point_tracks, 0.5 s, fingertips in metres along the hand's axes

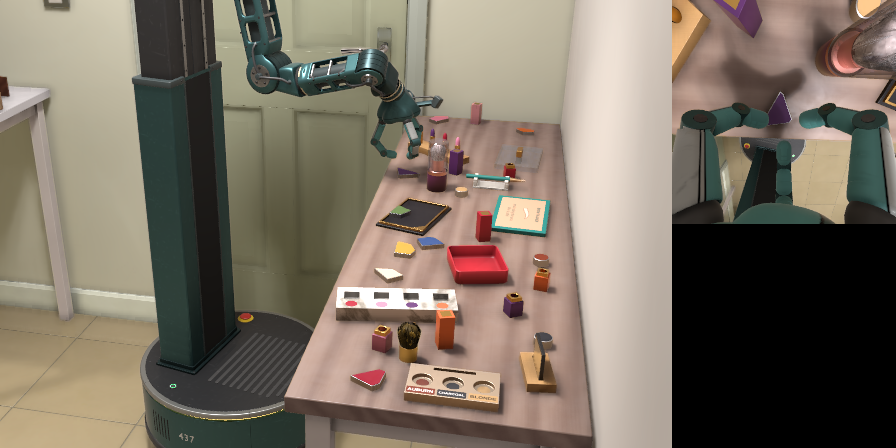R 164 -158 1960, 18 92 35, -61 38 -69, 39, tips 0 -28 137, 24 14 137, -24 14 137. Base. Camera 710, 0 -91 -41
0: (396.8, 106.3, 1.918)
1: (411.5, 151.7, 1.980)
2: (397.6, 159.9, 1.940)
3 thumb: (0.000, -0.028, 0.137)
4 index: (0.024, 0.014, 0.137)
5 middle: (-0.024, 0.014, 0.137)
base: (0.000, 0.000, 0.000)

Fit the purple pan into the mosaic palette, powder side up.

0: (405.9, 114.6, 1.925)
1: (411.1, 160.2, 1.995)
2: (397.2, 166.9, 1.953)
